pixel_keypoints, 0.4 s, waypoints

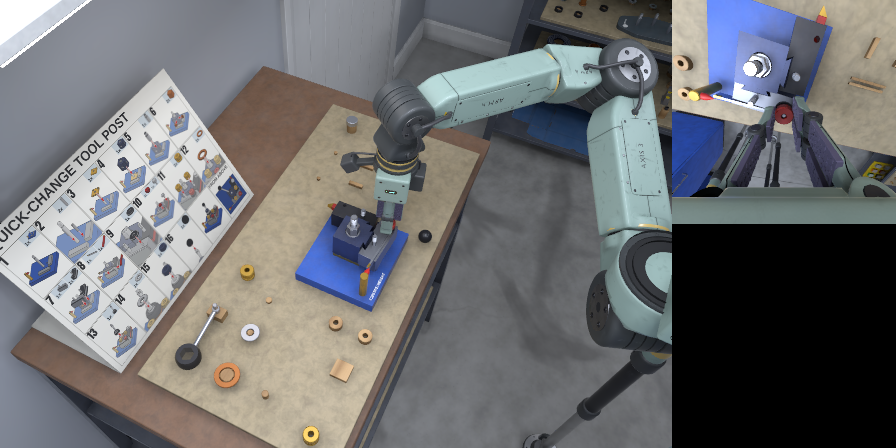R 91 -10 999, -1 59 80, 20 -79 58, 21. Base. Camera 906, 1 -60 -80

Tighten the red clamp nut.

R556420501547499504553478498 B500500500
